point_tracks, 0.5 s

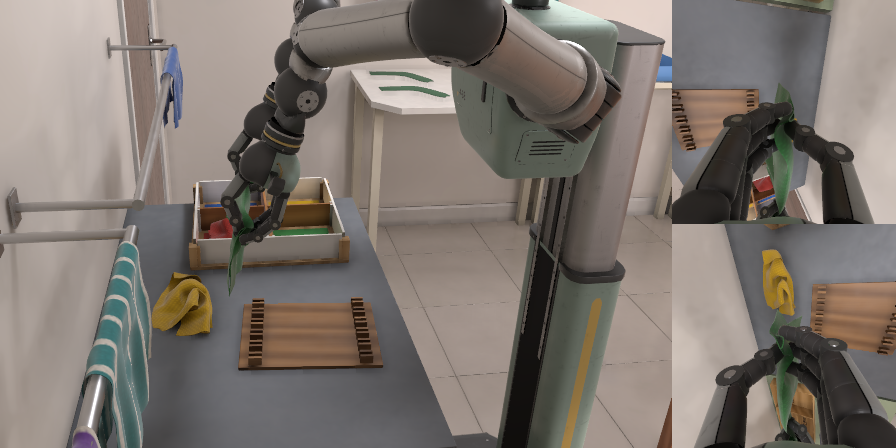R -157 -77 1283, -40 84 36, 91 32 25, 0, tips 0 -8 143, 23 3 145, 0 10 148, -23 3 144. L -141 8 1116, -39 85 37, -92 -32 -24, 0, tips 0 9 143, 23 -1 145, 0 -9 147, -23 -2 145. Base. Camera 800, 3 -90 -44
0: (271.7, 120.2, 1.240)
1: (242.1, 178.2, 1.280)
2: (252.6, 182.0, 1.286)
3: (0.000, -0.008, 0.143)
4: (0.023, 0.003, 0.145)
5: (0.000, 0.010, 0.148)
6: (-0.023, 0.003, 0.144)
10: (271.9, 160.5, 1.072)
11: (238.5, 226.1, 1.113)
12: (250.8, 230.2, 1.118)
13: (0.000, 0.009, 0.143)
14: (0.023, -0.001, 0.145)
15: (0.000, -0.009, 0.147)
16: (-0.023, -0.002, 0.145)
base: (0.000, 0.000, 0.000)

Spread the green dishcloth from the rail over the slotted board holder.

0: (273.0, 143.7, 1.276)
1: (246.7, 200.4, 1.319)
2: (257.2, 203.6, 1.324)
3: (0.000, -0.004, 0.141)
5: (0.000, 0.002, 0.144)
10: (272.8, 187.1, 1.108)
11: (243.2, 250.3, 1.152)
12: (255.3, 253.9, 1.156)
13: (0.000, 0.006, 0.142)
15: (0.000, -0.004, 0.145)
